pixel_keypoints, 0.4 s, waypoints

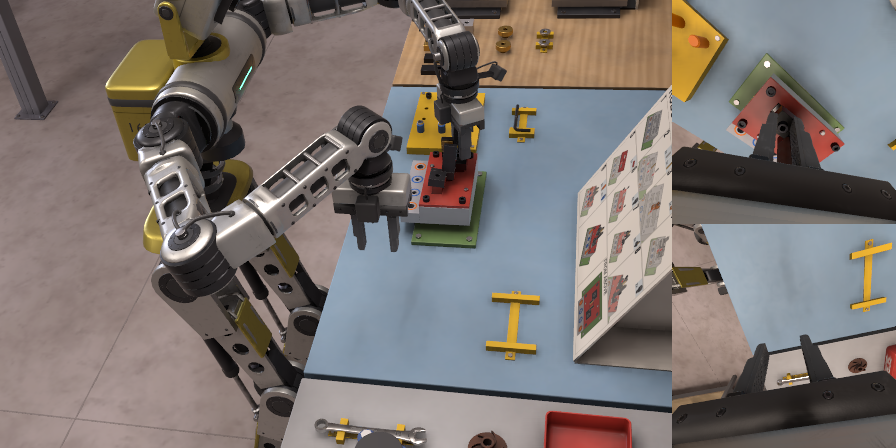R 65 27 1404, 12 75 65, 97 5 -24, 40. L 236 -141 1690, 12 75 65, 29 60 -74, 18. Base. Camera 2017, -12 -75 -65

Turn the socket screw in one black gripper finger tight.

L620305502632387507612384497 B500500500
